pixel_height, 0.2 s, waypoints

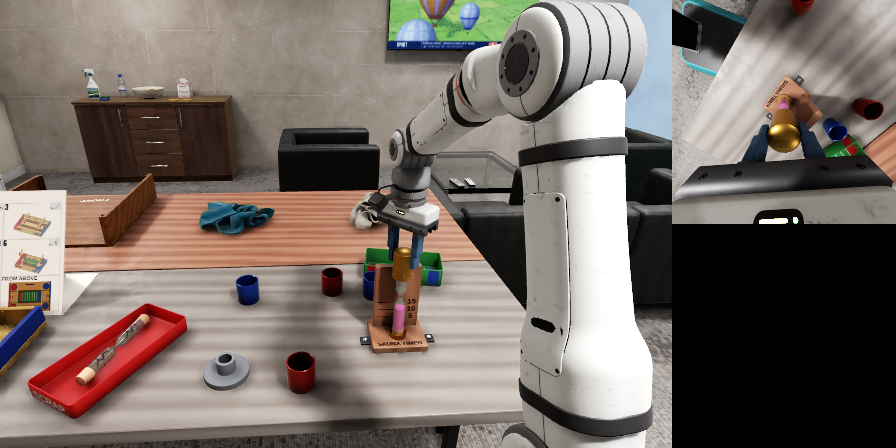R 138 411 732, 0 100 0, -73 0 68, 41. Camera 620, 0 42 91, 100 -1 0

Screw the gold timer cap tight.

R403257208501556500491
